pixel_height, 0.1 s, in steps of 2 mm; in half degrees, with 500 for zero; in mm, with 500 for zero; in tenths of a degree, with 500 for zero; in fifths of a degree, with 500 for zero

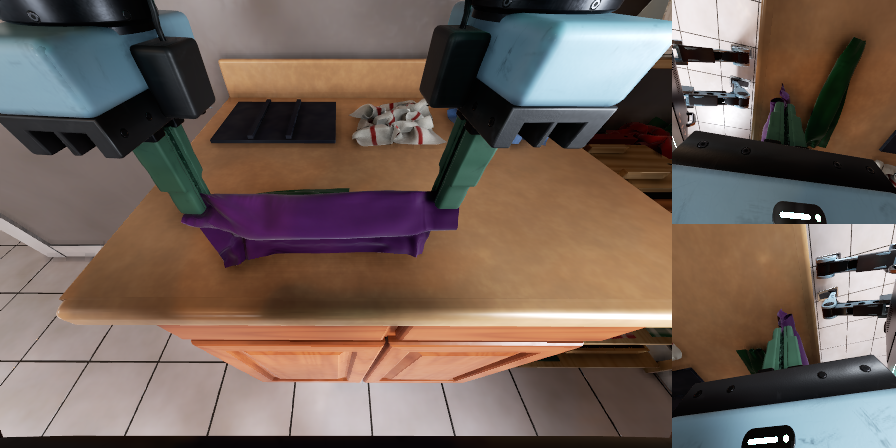R 103 134 158, 0 100 -1, -2 -1 -100, 2. L -132 137 155, -3 100 -2, 3 2 100, 3. Base. Head 0 49. Camera 1158, 0 75 66, 100 0 0

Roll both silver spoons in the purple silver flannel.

R447190512500500500498 L191195510500500500498 B500529500 E501500
